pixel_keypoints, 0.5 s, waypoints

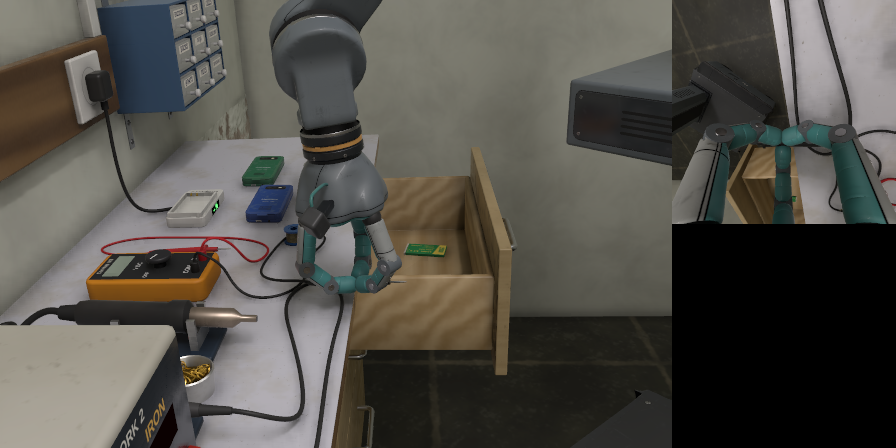R 22 69 714, 16 92 37, -70 -16 70, 4, tips 0 -10 131, 6 2 131, -12 6 131. Camera 552, -7 -92 -39

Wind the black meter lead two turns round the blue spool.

R527421541551573551533571538t500507495i488495490m513494491
